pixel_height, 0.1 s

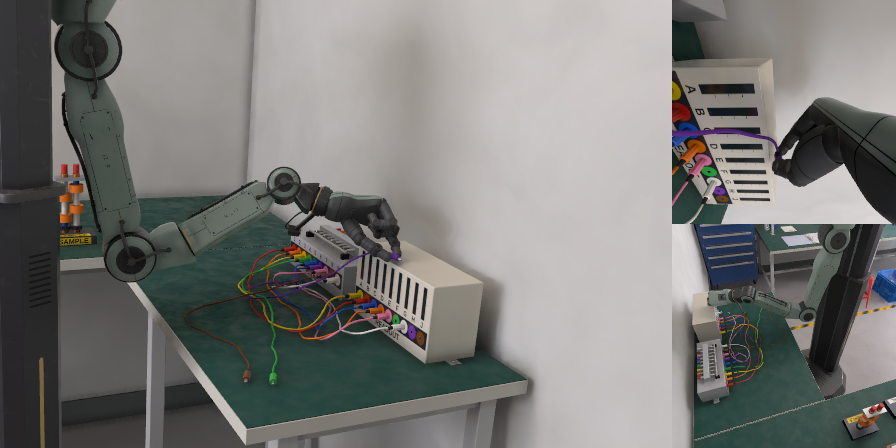R 152 480 1624, 61 56 -55, 77 -27 58, 1, tips 19 42 148, 22 69 150, 8 54 76, -13 52 67. Base. Camera 663, 2 26 97, 100 -8 0

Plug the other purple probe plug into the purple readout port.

R390254176500500500499t501504499i501496499m500499504r500499504 B500500500
